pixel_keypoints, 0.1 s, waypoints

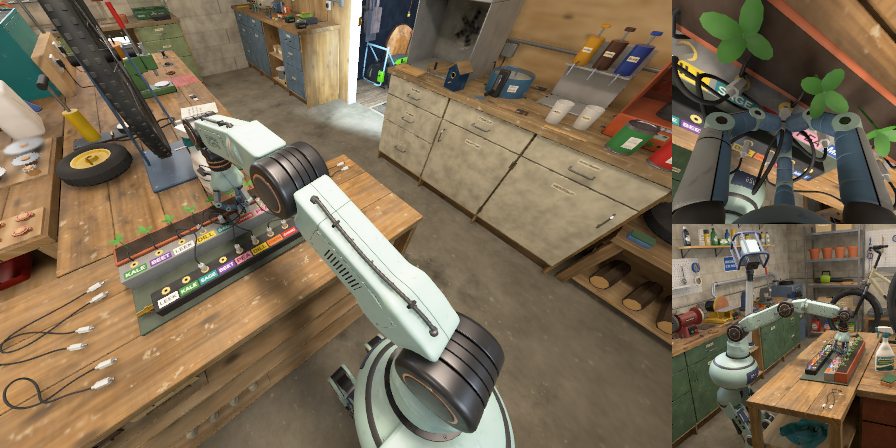R -318 -56 733, 3 71 71, 77 -47 44, 7, tips 0 -12 133, 10 5 133, -10 7 134. Base. Camera 1511, 0 -63 -78

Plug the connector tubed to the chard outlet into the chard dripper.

R391432518402480519407476513t500511492i486493490m514491488 B500500500
